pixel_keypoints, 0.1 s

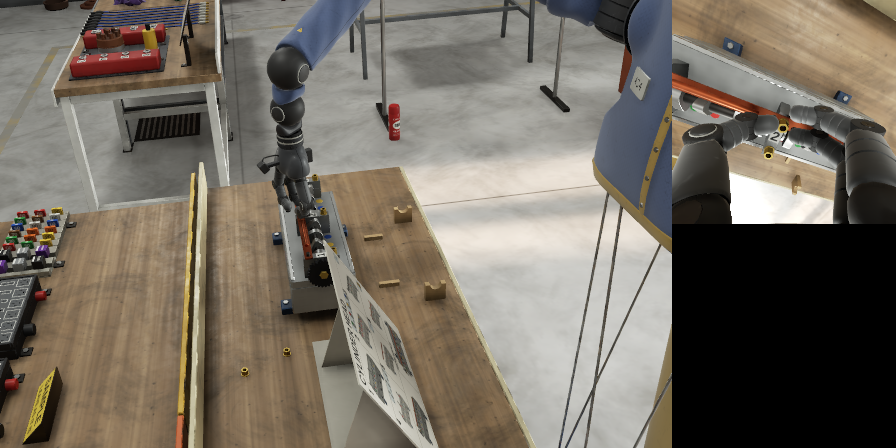R -94 -31 1780, 5 85 53, -46 -45 76, 11, tips 0 -18 159, 15 16 160, -15 17 160. Base. Camera 1081, -5 -85 -52

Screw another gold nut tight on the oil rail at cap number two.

R456413500462483502458476499t500505500i500495500m500495500 B500500500
